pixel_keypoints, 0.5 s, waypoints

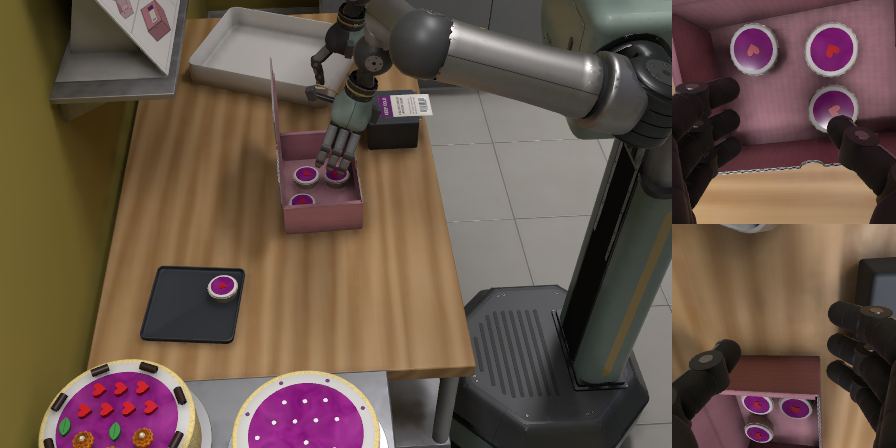R 6 -311 1728, -17 68 71, 99 8 15, 59, tips 0 -39 145, 23 37 146, 0 37 147, -23 38 146. L -5 -141 1584, -32 72 62, 13 -61 78, 60, tips 0 39 145, 23 -37 147, 0 -38 147, -23 -37 147. Base. Camera 1992, -2 -69 -73

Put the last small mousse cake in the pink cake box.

R511217499483284499520290500t500500500i500501500m500501500r500500500 L526398397505458401503494400t500500500i500499500m500500500r500500500 B500500500
